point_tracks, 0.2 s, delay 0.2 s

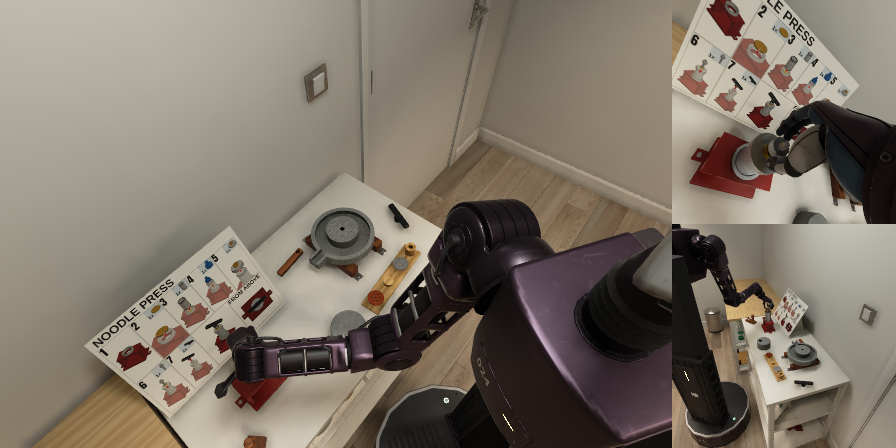R -210 302 922, 6 59 80, -59 -63 51, 31, tips 13 17 105, 20 60 105, 6 61 105, -8 33 50, -18 33 45. Base. Camera 1097, -7 -59 -80
0: (229.9, 334.7, 0.825)
1: (249.6, 362.7, 0.909)
2: (239.1, 345.1, 0.935)
3: (0.013, 0.017, 0.105)
4: (0.020, 0.060, 0.105)
5: (0.006, 0.061, 0.105)
6: (-0.008, 0.033, 0.050)
7: (-0.018, 0.033, 0.045)
base: (0.000, 0.000, 0.000)

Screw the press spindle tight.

0: (230.3, 334.7, 0.826)
1: (256.1, 353.4, 0.920)
2: (233.4, 354.6, 0.923)
3: (0.013, 0.015, 0.105)
4: (0.020, 0.061, 0.105)
5: (0.006, 0.062, 0.106)
6: (-0.008, 0.034, 0.055)
7: (-0.018, 0.033, 0.049)
base: (0.000, 0.000, 0.001)
